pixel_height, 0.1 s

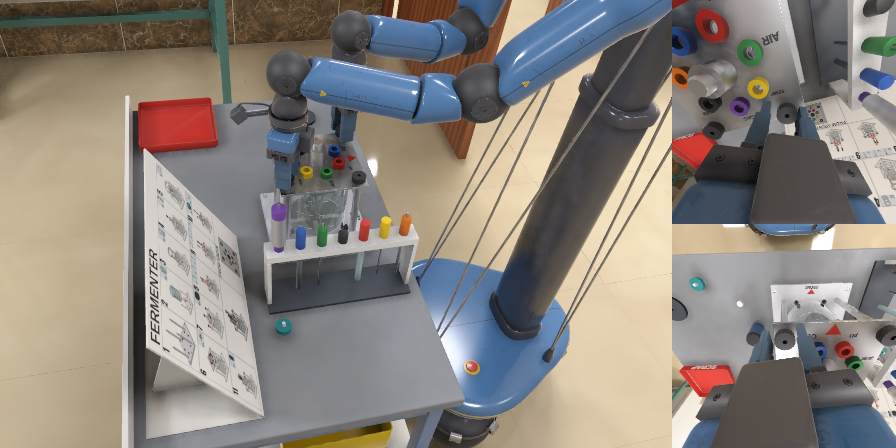R 66 760 1015, 1 100 0, 38 0 -92, 35. L -41 757 857, 0 100 0, -25 0 -97, 37. Base. Camera 959, 5 72 70, 100 -7 0

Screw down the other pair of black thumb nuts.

R341129199500500500468 L286175202500500500463 B500500500
